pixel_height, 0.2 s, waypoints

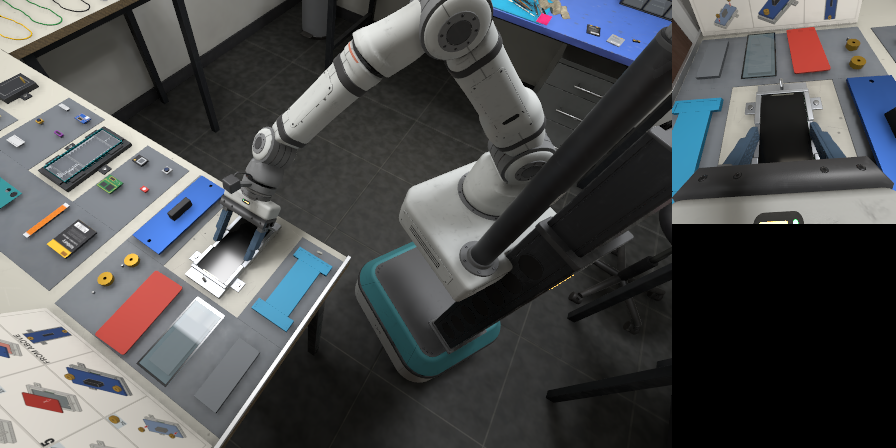R -169 674 354, -38 70 -60, -85 -1 53, 72. Base. Camera 700, 6 85 52, 100 -7 0

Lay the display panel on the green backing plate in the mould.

R233244026500500500516 B500500500
